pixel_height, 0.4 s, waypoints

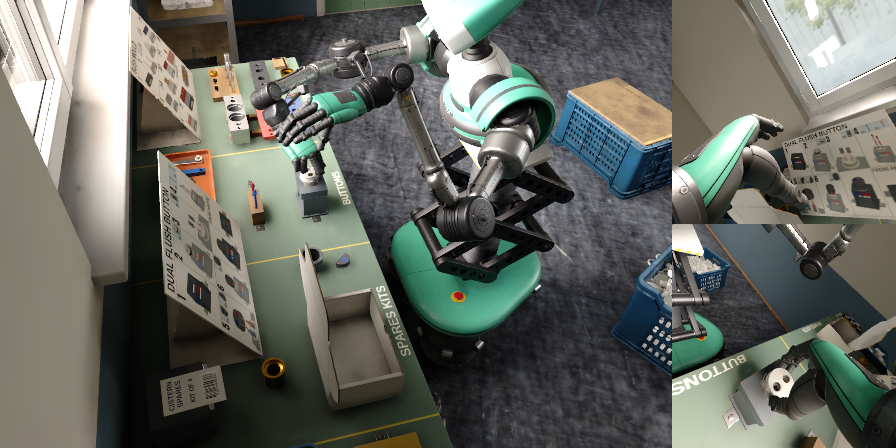R -63 932 1140, 11 99 2, 69 -6 -72, 40, tips 15 18 125, 24 72 126, 6 74 125, -10 43 56, -22 42 51. L -64 664 911, -57 79 -22, 64 60 48, 96, tips 15 12 123, 21 -106 124, 4 -106 125, -13 -107 122, -28 -104 102. Base. Camera 1047, 0 70 71, 100 0 0

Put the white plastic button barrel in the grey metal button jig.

R310173107502500505485t502526493i498488497m499485494r500500500l500500500 L301139383500499501500 B500500500
